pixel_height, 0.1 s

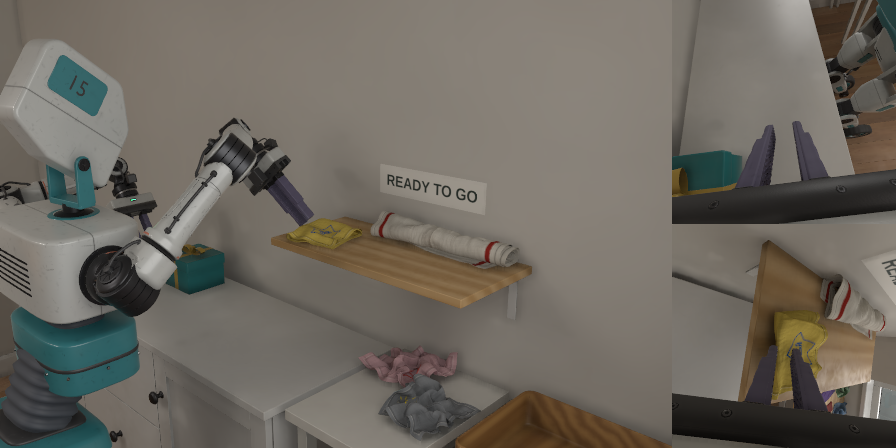R -80 460 1600, 63 74 -24, 54 -64 -54, 20. L -527 632 1860, 40 82 -40, -71 0 -71, 26. Base. Camera 839, 0 29 96, 100 1 0

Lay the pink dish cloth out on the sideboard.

R297207398499501501500 L149251207 B500500500
